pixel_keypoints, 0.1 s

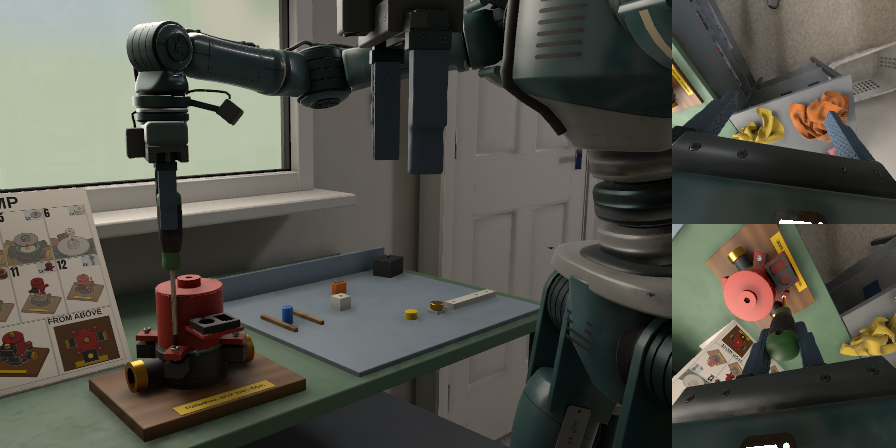R -214 -8 843, 0 99 17, 33 16 -93, 31. L 47 -52 464, 0 99 17, 13 17 -98, 110. Base. Camera 393, 0 -99 -17

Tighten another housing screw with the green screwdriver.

R327347498322486486341491511 L568129500 B500500500
